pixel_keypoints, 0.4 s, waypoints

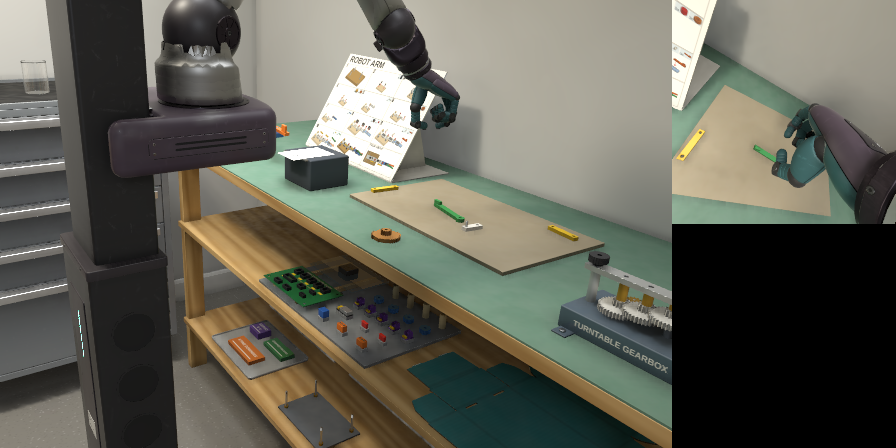R 198 -193 1296, -5 93 37, 92 -10 38, 10, tips 18 29 106, 17 65 108, 6 43 75, -10 40 66, -22 39 60. Base. Camera 1301, 4 -93 -36

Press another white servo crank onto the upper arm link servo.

R628330476613418476629417477t499499501i500500500m500500500r500500499l500500500 B500500500
